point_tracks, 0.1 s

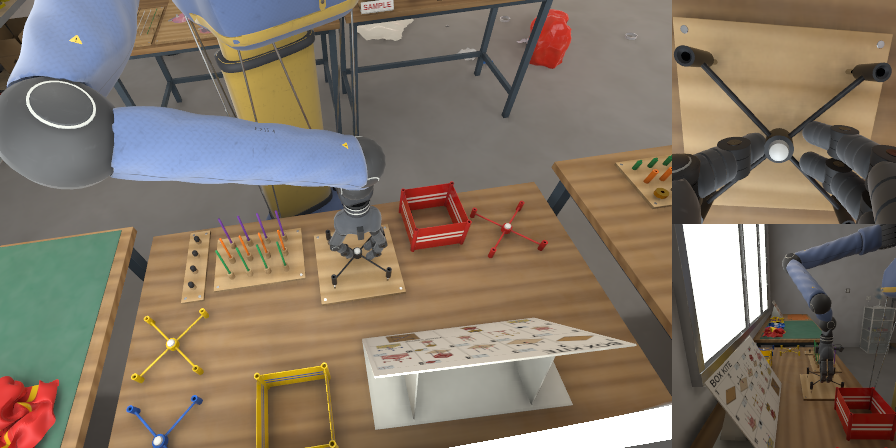R 60 71 947, 8 60 80, 99 -16 2, 30, tips 0 -27 176, 15 26 178, -15 26 178. Base. Camera 869, -7 -60 -80
0: (356.6, 222.5, 0.852)
1: (348.6, 251.4, 0.947)
2: (367.3, 248.4, 0.948)
3: (0.000, -0.027, 0.176)
4: (0.015, 0.026, 0.178)
5: (-0.015, 0.026, 0.178)
base: (0.000, 0.000, 0.000)

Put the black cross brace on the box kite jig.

0: (355.7, 224.1, 0.856)
1: (351.1, 252.2, 0.951)
2: (364.3, 250.0, 0.952)
3: (0.000, -0.016, 0.173)
4: (0.015, 0.017, 0.176)
5: (-0.015, 0.017, 0.176)
